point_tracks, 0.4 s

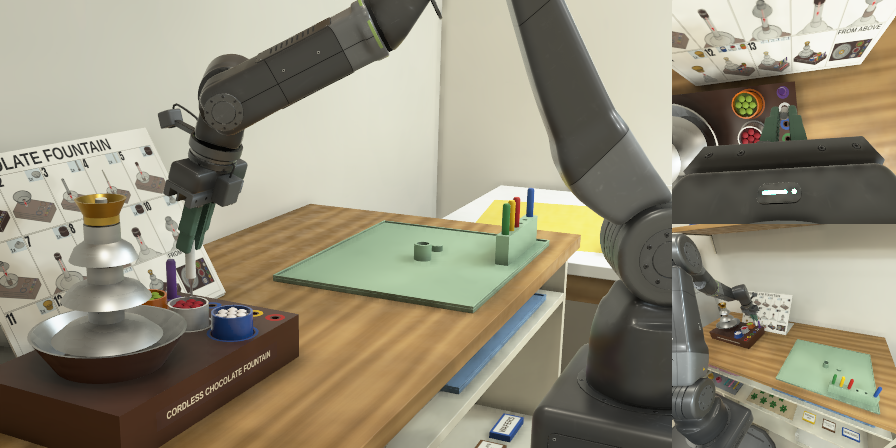R -199 23 1217, -30 87 40, 50 -21 84, 12. Base. Camera 1296, 0 -97 -23
0: (210.5, 160.9, 1.170)
1: (181.6, 242.7, 1.204)
2: (196.7, 237.3, 1.231)
base: (0.000, 0.000, 0.000)

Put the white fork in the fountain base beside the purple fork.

0: (211.5, 187.0, 1.178)
1: (183.7, 267.1, 1.213)
2: (196.8, 261.9, 1.237)
